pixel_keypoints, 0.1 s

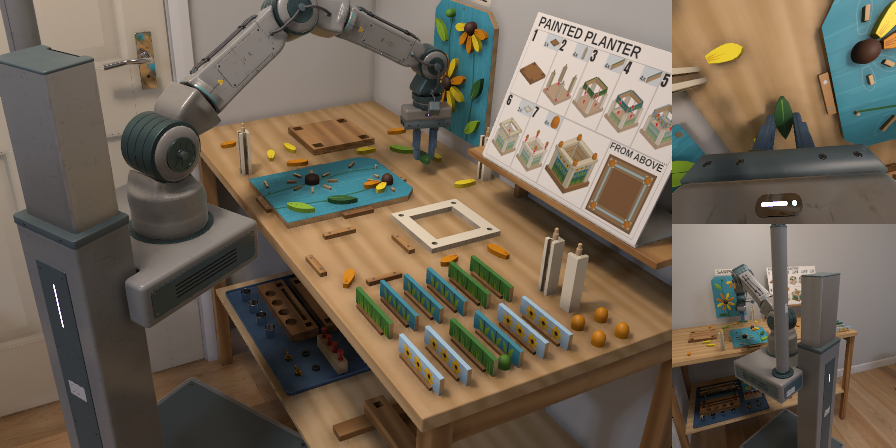R 210 -168 1754, 1 88 48, -99 9 -14, 25. Base. Camera 739, -1 -88 -48

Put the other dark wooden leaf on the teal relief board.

R573309487575381487567382488 B500500500
